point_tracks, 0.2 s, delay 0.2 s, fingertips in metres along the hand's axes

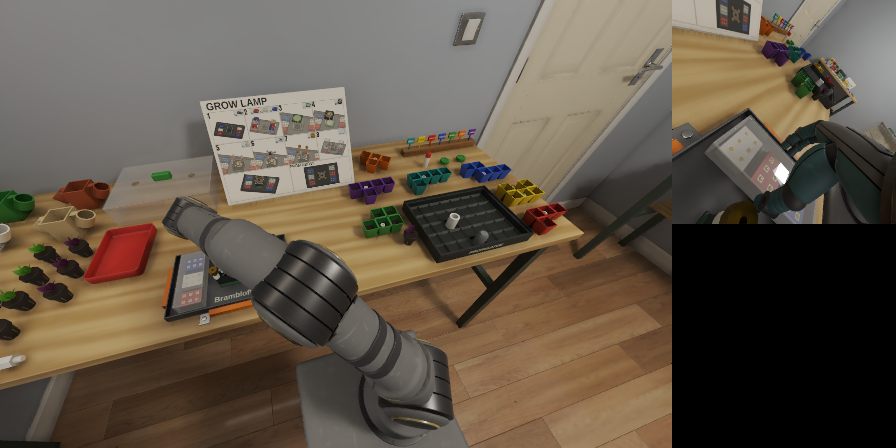R -168 84 615, 0 67 74, 96 -21 19, 61, tips 13 2 104, 17 76 105, 3 76 105. Base. Camera 549, 0 -67 -74
0: (255.6, 224.8, 0.527)
1: (250.3, 261.0, 0.608)
2: (283.6, 253.3, 0.623)
3 thumb: (0.013, 0.002, 0.104)
4 index: (0.017, 0.076, 0.105)
5 middle: (0.003, 0.076, 0.105)
base: (0.000, 0.000, 0.000)

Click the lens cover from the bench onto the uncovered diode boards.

0: (246.6, 200.2, 0.469)
1: (237.6, 244.8, 0.548)
2: (283.1, 235.0, 0.567)
3 thumb: (0.013, -0.008, 0.104)
4 index: (0.017, 0.086, 0.105)
5 middle: (0.004, 0.085, 0.105)
